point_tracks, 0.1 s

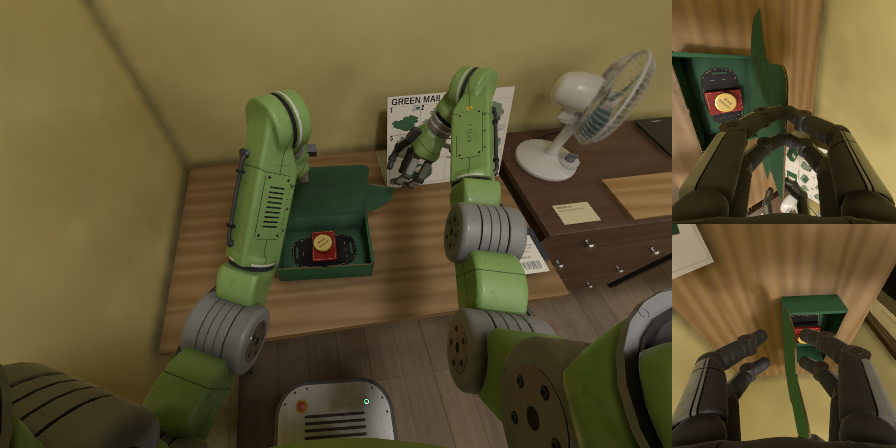R 162 -128 762, -42 54 73, 6 82 -57, 35, tips 19 -26 147, 18 25 147, -18 26 147, -18 -26 147. L -89 -128 665, -3 5 100, -6 -100 5, 0, tips 18 6 145, 18 -5 146, -18 -4 145, -18 7 145. Base. Camera 818, 0 -55 -84
0: (427.9, 138.7, 0.675)
1: (395.9, 165.8, 0.778)
2: (399.8, 181.3, 0.747)
3: (0.019, -0.026, 0.147)
4: (0.018, 0.025, 0.147)
5: (-0.018, 0.026, 0.147)
6: (-0.018, -0.026, 0.147)
10: (289.0, 150.4, 0.545)
11: (295.5, 162.0, 0.665)
12: (295.9, 170.8, 0.664)
13: (0.018, 0.006, 0.145)
14: (0.018, -0.005, 0.146)
15: (-0.018, -0.004, 0.145)
16: (-0.018, 0.007, 0.145)
base: (0.000, 0.000, 0.000)

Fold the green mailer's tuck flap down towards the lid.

0: (427.6, 138.6, 0.676)
1: (395.6, 165.7, 0.779)
2: (399.6, 181.3, 0.748)
4: (0.018, 0.026, 0.147)
10: (291.3, 170.6, 0.554)
11: (296.8, 176.4, 0.674)
12: (297.2, 185.1, 0.674)
13: (0.018, -0.018, 0.131)
14: (0.018, 0.028, 0.123)
15: (-0.018, 0.028, 0.123)
16: (-0.018, -0.027, 0.123)
